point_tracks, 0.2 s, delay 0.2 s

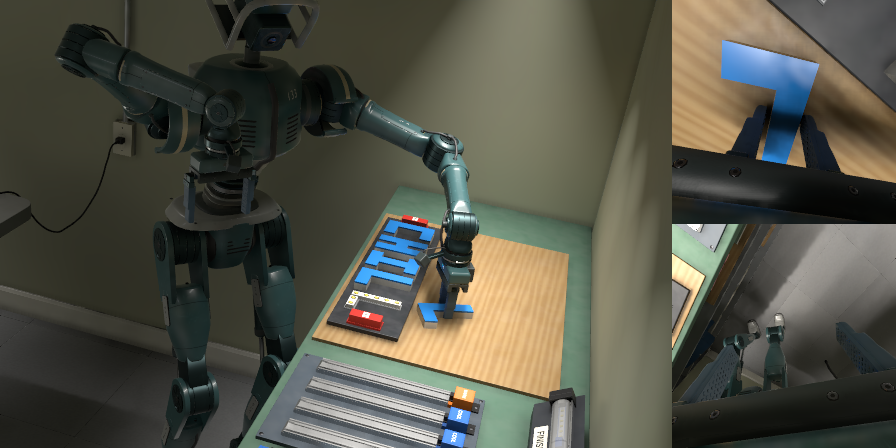R -228 -25 1637, -12 90 42, -82 14 -55, 110. L 251 191 1932, -11 90 43, -12 -44 89, 39. Base. Camera 977, 12 -90 -42
0: (221.3, 152.2, 1.587)
1: (246.9, 205.7, 1.673)
2: (186.5, 214.8, 1.602)
10: (453.8, 260.7, 1.880)
11: (441.8, 300.0, 1.958)
12: (447.9, 313.7, 1.906)
base: (0.000, 0.000, 0.000)

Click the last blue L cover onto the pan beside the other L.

10: (454.0, 260.2, 1.880)
11: (443.0, 301.8, 1.948)
12: (447.0, 310.7, 1.914)
